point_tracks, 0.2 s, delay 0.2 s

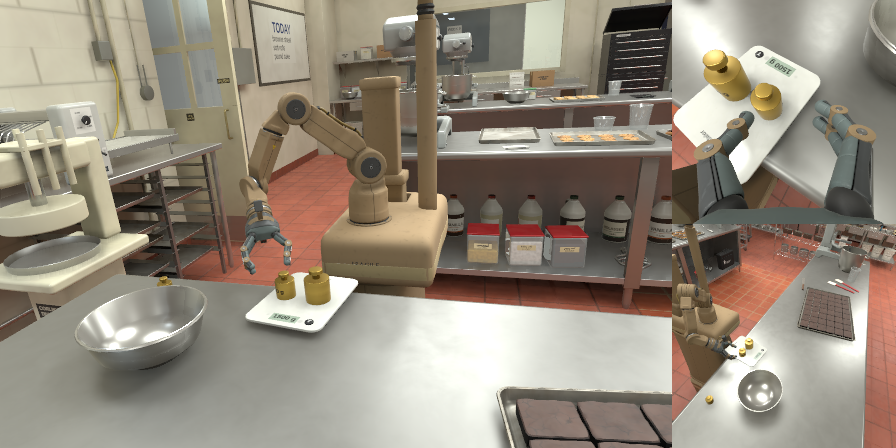R -145 86 964, 25 78 -57, -96 16 -21, 61, tips 0 -38 122, 10 37 123, -10 37 123. Camera 464, -8 -94 -33
0: (259.6, 219.5, 1.032)
1: (286.6, 259.2, 0.972)
2: (249.4, 265.7, 0.955)
3: (0.000, -0.038, 0.122)
4: (0.010, 0.037, 0.123)
5: (-0.010, 0.037, 0.123)

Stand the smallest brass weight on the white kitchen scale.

0: (242.1, 215.2, 1.059)
1: (254.6, 256.9, 0.986)
2: (218.5, 259.3, 0.991)
3: (0.000, -0.039, 0.122)
4: (0.010, 0.038, 0.123)
